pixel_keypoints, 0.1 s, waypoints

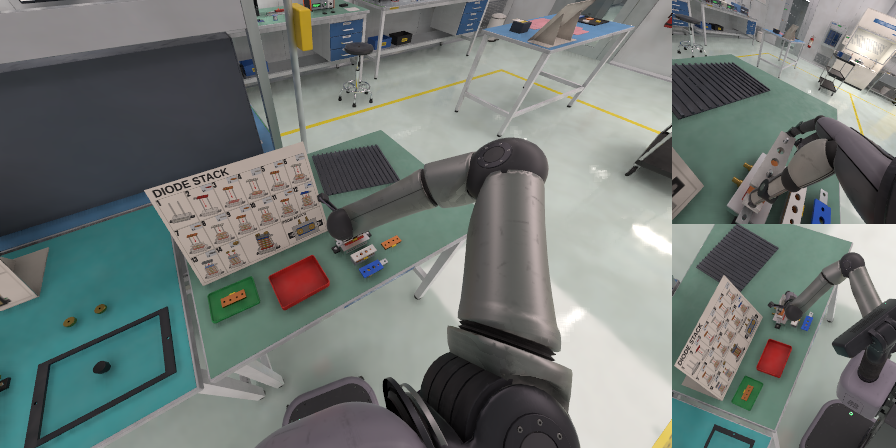R 54 -9 712, -22 22 95, 87 -39 30, 56, tips 12 -8 104, 12 83 105, 6 38 53, -9 36 47. Base. Head -18 52. Camera 671, 0 -61 -79

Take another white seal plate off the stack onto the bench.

R532472485508496489526484484t501516503i501485502m500500500r500499501 B500500500 E500499
